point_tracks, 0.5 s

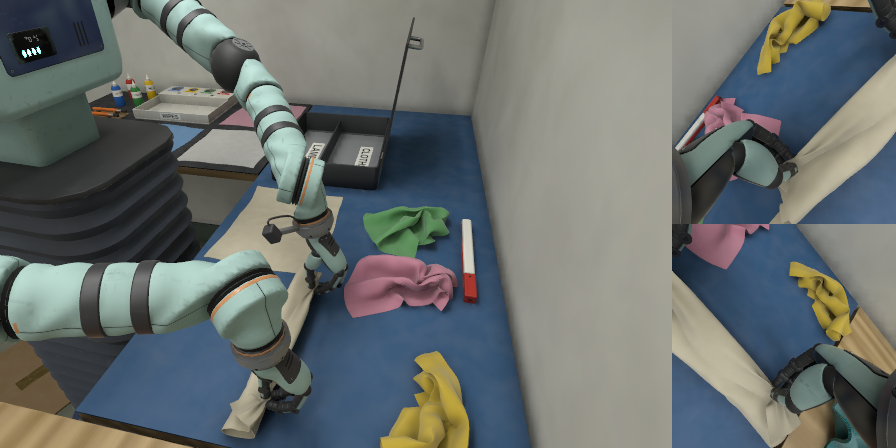R -88 228 525, -45 66 59, 86 49 11, 0, tips 13 35 103, 18 46 105, 3 45 103. L -37 108 690, -38 69 62, -89 -46 -3, 0, tips 14 -35 103, 18 -48 104, 3 -47 104. Base. Camera 527, 0 -81 -58
0: (305.9, 351.9, 0.454)
1: (262.4, 390.7, 0.524)
2: (275.6, 397.4, 0.526)
3: (0.013, 0.035, 0.103)
4: (0.018, 0.046, 0.105)
5: (0.003, 0.045, 0.103)
10: (340.6, 239.3, 0.616)
11: (309.0, 282.2, 0.690)
12: (319.2, 287.3, 0.691)
13: (0.014, -0.035, 0.103)
14: (0.018, -0.048, 0.104)
15: (0.003, -0.047, 0.104)
base: (0.000, 0.000, 0.000)

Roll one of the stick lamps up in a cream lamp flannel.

0: (299.7, 354.8, 0.457)
1: (267.8, 398.1, 0.530)
2: (281.5, 403.8, 0.530)
3: (0.014, 0.043, 0.100)
4: (0.017, 0.040, 0.102)
5: (0.003, 0.046, 0.103)
10: (339.8, 243.2, 0.623)
11: (313.8, 288.3, 0.697)
12: (324.2, 292.8, 0.697)
13: (0.014, -0.042, 0.100)
14: (0.017, -0.042, 0.103)
15: (0.003, -0.047, 0.103)
